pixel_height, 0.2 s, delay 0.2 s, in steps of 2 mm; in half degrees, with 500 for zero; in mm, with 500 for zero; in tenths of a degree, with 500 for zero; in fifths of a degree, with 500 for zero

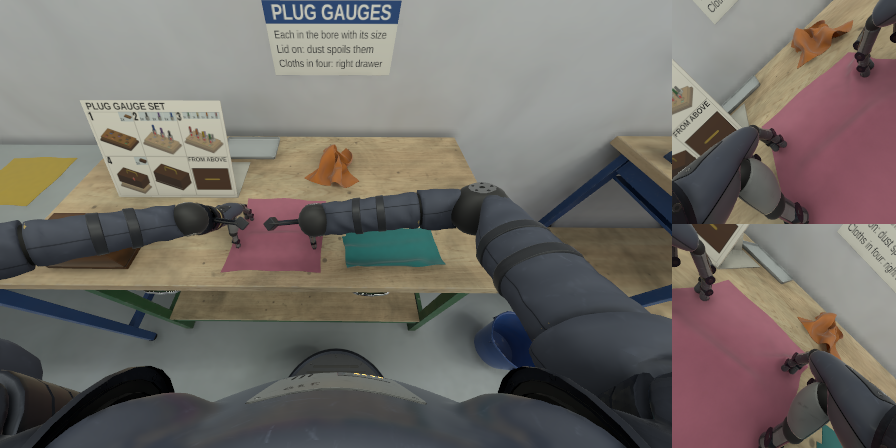R -70 579 392, 0 100 1, -10 -1 99, 90, tips 16 -7 124, 23 95 125, 7 100 125, -10 40 66, -21 40 60. L -289 579 394, 0 100 1, -11 1 -99, 87, tips 15 6 124, 24 -95 125, 6 -98 125, -10 -40 66, -21 -39 60. Base. Head 0 54. Camera 1493, 0 81 58, 100 0 0

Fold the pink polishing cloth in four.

R313228456500500500506t499495499i500506500m500508500r500500500l500500500 L243228456500500500478t500484502i500507501m500508501r500500497l501500497 B500500500
